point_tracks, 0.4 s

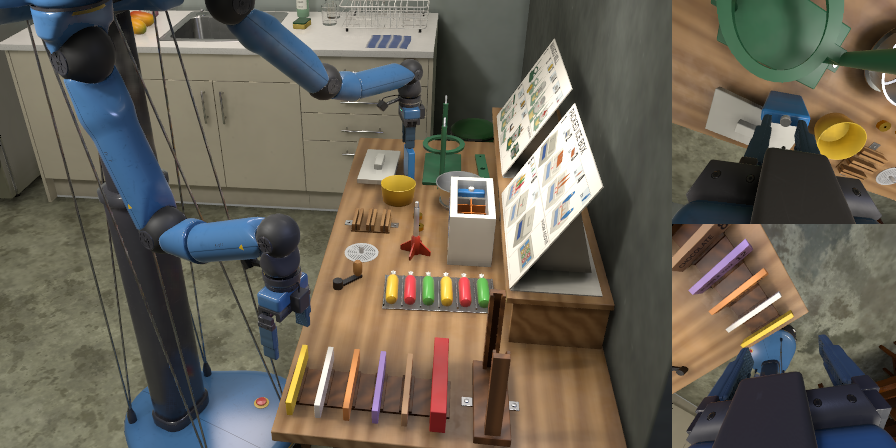R -91 209 1310, 3 85 53, -52 47 -72, 94. L 225 -257 2164, 3 85 53, 11 53 -84, 35. Base. Camera 1063, -3 -85 -53
0: (281.8, 282.8, 1.246)
1: (303.2, 316.8, 1.351)
2: (268.7, 352.1, 1.269)
10: (408.3, 104.1, 2.100)
11: (409.2, 144.1, 2.141)
12: (405.8, 136.6, 2.187)
base: (0.000, 0.000, 0.000)

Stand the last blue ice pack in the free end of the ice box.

0: (281.7, 282.7, 1.246)
1: (303.1, 316.8, 1.351)
2: (268.7, 352.1, 1.269)
10: (408.4, 106.8, 2.105)
11: (408.2, 144.2, 2.160)
12: (407.0, 141.5, 2.177)
